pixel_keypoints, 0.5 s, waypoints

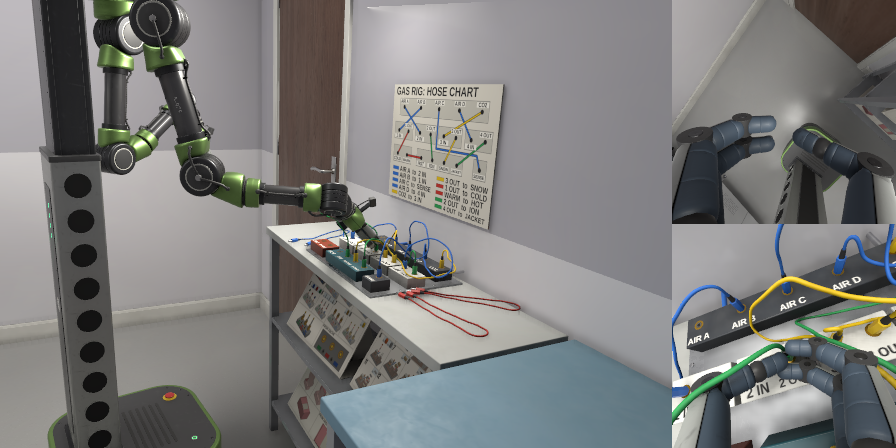R 117 56 1534, 62 66 43, 21 38 -90, 0, tips 0 -5 127, 12 10 132, -12 0 127. L -513 -222 1959, -12 83 55, 86 37 -36, 16, tips 0 17 130, 12 -16 131, -12 -16 130. Base. Camera 1334, 3 -97 -24

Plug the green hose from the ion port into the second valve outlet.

R514491500537531500538535500t500517488i500481488m500491494 L363367500368414499359407501t500500500i500501500m500501500 B500500500
